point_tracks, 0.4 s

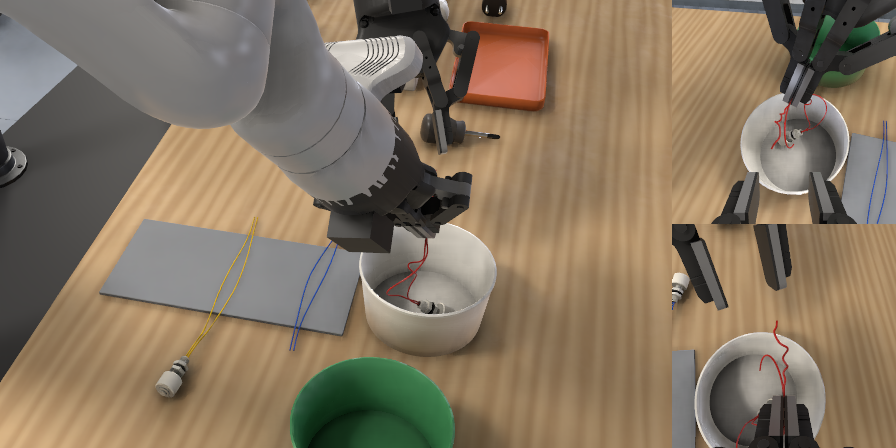R 66 -5 646, 43 31 85, 89 2 -45, 1. L 72 -84 712, 16 99 -2, -99 16 3, 32. Camera 565, 0 -75 -67
0: (357.5, 161.3, 0.544)
1: (405.7, 216.5, 0.651)
2: (429.6, 216.8, 0.641)
10: (394.5, -3.8, 0.715)
11: (387.4, 133.5, 0.713)
12: (445.0, 124.0, 0.711)

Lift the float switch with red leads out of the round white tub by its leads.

0: (357.4, 161.6, 0.544)
1: (405.9, 216.7, 0.650)
2: (429.2, 217.0, 0.641)
10: (430.0, -6.9, 0.693)
11: (393.7, 132.4, 0.699)
12: (463.4, 132.7, 0.698)
